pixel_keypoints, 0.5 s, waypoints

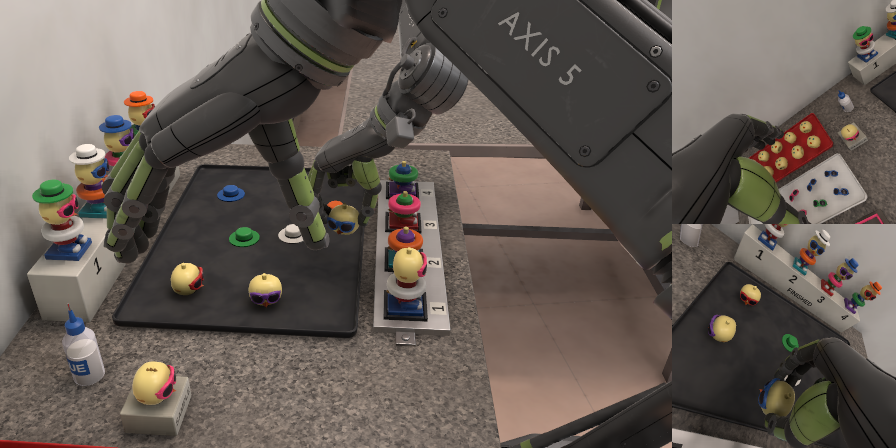R 10 -13 848, 1 84 54, -96 -14 23, 35, tips 15 21 124, 24 72 125, 7 71 125, -10 40 61, -21 39 55. L -73 4 419, 0 84 54, 100 4 -7, 96, tips 15 12 123, 21 -106 124, 4 -106 125, -13 -107 122, -28 -104 102. Base. Camera 530, 0 -84 -54

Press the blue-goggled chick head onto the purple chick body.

R530337482542457499514467468t503530490i498485496m499485495r500500497l500501497 L371244501 B500500500
